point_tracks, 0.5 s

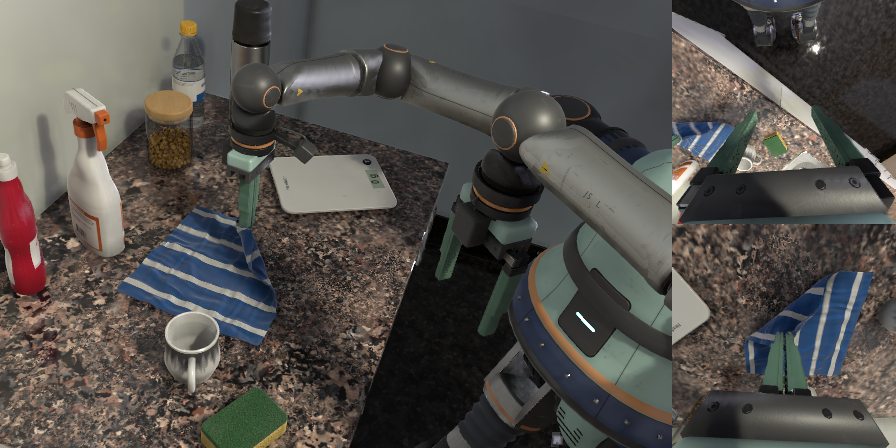R -140 -6 1060, -14 79 60, -37 52 -77, 2. L 149 83 774, -13 76 64, 42 62 -66, 80. Camera 1684, 13 -76 -64
0: (250.5, 154.3, 0.988)
1: (249.1, 215.9, 1.068)
2: (242.4, 223.0, 1.051)
10: (494.3, 214.9, 0.698)
11: (489.8, 326.6, 0.741)
12: (441.8, 266.2, 0.807)

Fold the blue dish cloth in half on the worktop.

0: (206.6, 162.2, 0.900)
1: (206.9, 229.7, 0.977)
2: (198.5, 237.7, 0.959)
10: (494.1, 215.2, 0.698)
11: (489.7, 326.9, 0.741)
12: (441.8, 266.4, 0.807)
